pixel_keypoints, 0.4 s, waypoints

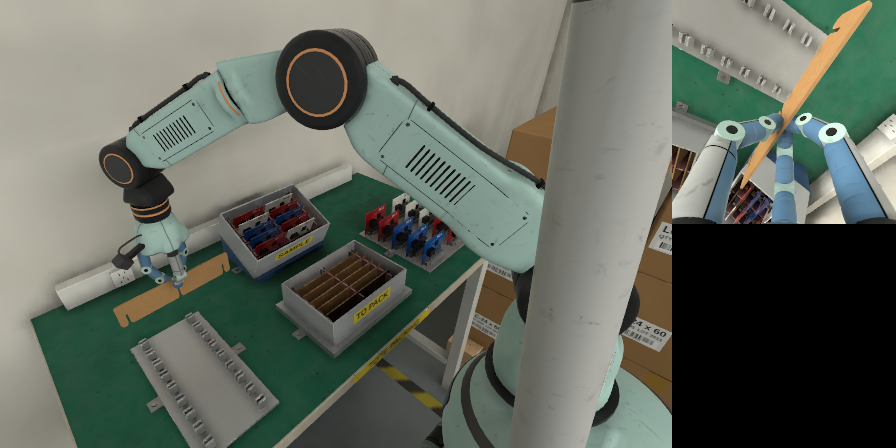R -313 108 714, 0 83 55, -71 -39 59, 0, tips 0 -9 146, 5 4 145, -5 4 145. Base. Camera 627, -1 -84 -54

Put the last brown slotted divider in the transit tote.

R409492527425576513410560534t500525484i472483474m528482474 B500500500
